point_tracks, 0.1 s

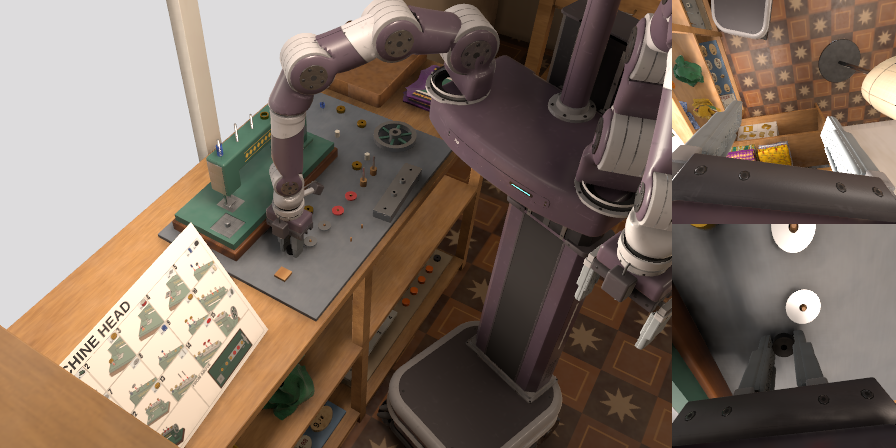R -103 54 1595, 0 68 73, 84 39 -37, 25. L 394 126 969, 1 68 73, 61 58 -54, 94. Base. Camera 1230, -1 -68 -73
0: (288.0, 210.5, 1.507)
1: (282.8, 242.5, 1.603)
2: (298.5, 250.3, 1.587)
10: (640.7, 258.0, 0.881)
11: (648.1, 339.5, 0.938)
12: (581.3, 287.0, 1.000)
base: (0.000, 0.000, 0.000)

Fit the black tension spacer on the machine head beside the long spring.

0: (287.5, 206.8, 1.499)
1: (286.4, 241.3, 1.591)
2: (293.5, 244.8, 1.583)
10: (640.8, 257.9, 0.881)
11: (648.2, 339.5, 0.938)
12: (581.4, 287.0, 1.000)
